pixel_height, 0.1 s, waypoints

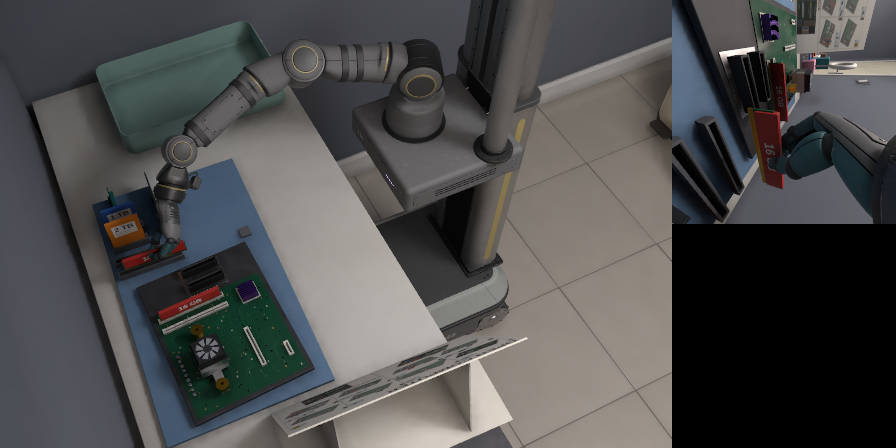R -398 1304 868, -61 75 -28, 41 0 -91, 2, tips 13 30 104, 20 45 105, 6 45 106. Base. Camera 1398, -2 81 58, 100 2 0

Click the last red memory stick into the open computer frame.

R172272115501502500498t501511496i499495498m499493497 B500500500
